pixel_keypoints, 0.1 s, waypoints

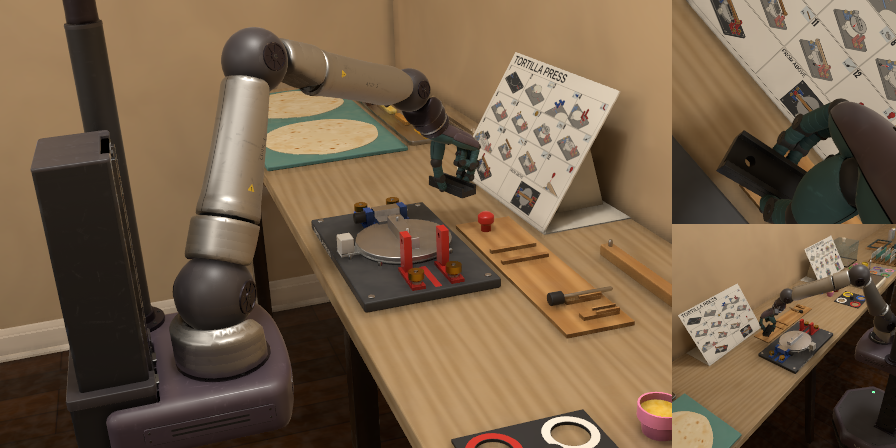R 228 -83 1656, 6 92 39, 83 -26 49, 31, tips 15 23 124, 23 69 125, 6 69 126, -10 43 56, -22 42 51. Base. Camera 682, -7 -92 -39

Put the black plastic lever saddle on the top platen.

R613347501608439503622432498t501515497i499493498m500492497r500499500l501500500 B500468499
